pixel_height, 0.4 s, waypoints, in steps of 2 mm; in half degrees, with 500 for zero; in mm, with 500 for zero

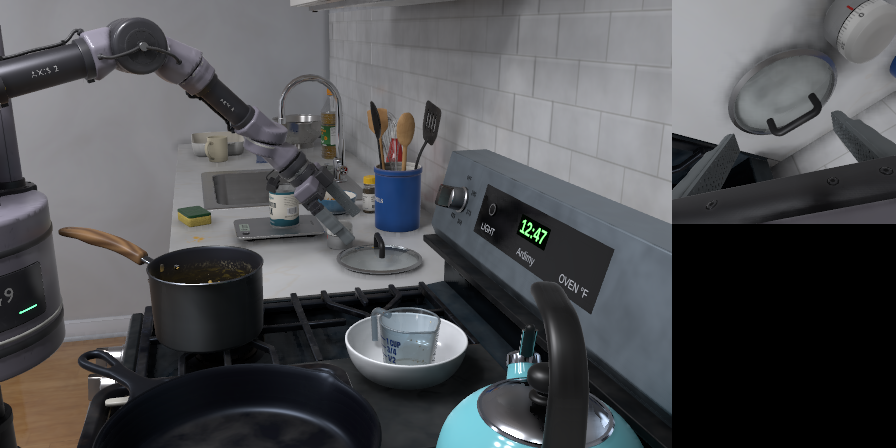R 26 412 1413, 67 74 9, 13 -23 96, 110. Camera 1424, 0 28 96, 100 1 0

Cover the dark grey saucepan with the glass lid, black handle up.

R354227499473477478500
